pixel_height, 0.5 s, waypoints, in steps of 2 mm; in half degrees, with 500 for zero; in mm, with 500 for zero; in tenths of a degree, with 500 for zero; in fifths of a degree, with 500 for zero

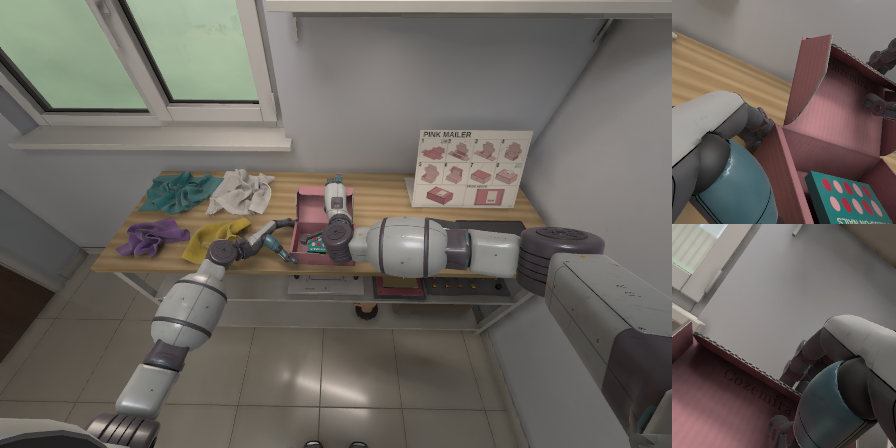R -6 600 623, 2 69 73, 2 -73 69, 32, tips 23 43 149, 29 95 154, 6 96 153. L -137 716 523, 89 46 0, 0 0 -100, 119, tips 21 21 147, 30 -136 150, 6 -130 154. Base. Head 1 50. Camera 1514, 0 77 64, 100 0 0

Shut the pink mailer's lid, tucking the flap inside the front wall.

R333199454499500500519t498479504i501498501m500497501 L296240399500500500499t499491502i500514504m499507500 B500500500
